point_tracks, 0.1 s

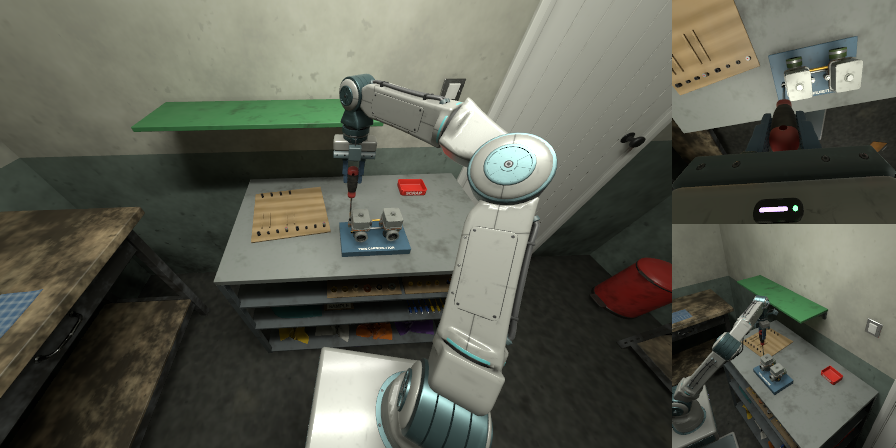R 49 -136 665, -1 73 68, 100 4 -3, 31. Camera 671, 0 -69 -72
0: (354.3, 137.1, 0.583)
1: (343.0, 177.0, 0.665)
2: (360.3, 177.6, 0.664)

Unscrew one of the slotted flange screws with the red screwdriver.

0: (352.7, 137.8, 0.583)
1: (344.9, 179.5, 0.658)
2: (357.7, 176.1, 0.671)
